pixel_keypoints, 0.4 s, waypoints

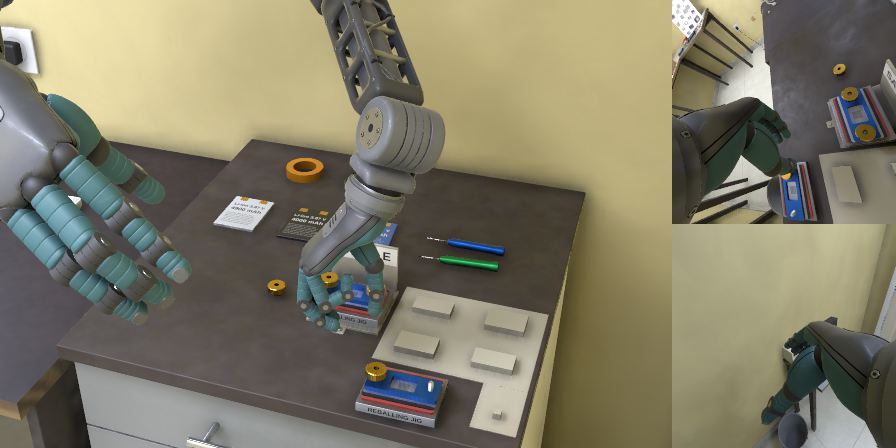R -110 2 573, 69 55 47, 25 43 -87, 96, tips 15 -12 123, 21 106 124, 4 106 125, -13 107 122. L 19 100 1084, 27 89 38, 96 -26 -9, 34, tips 15 -22 124, 24 -71 125, 6 -71 126, -10 -40 66. Base. Camera 1547, -1 -85 -53

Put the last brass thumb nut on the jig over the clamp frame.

R152324500312447500328570500 L447449555499561566465594541t500500500i500500500m500500500r500500500 B500500500
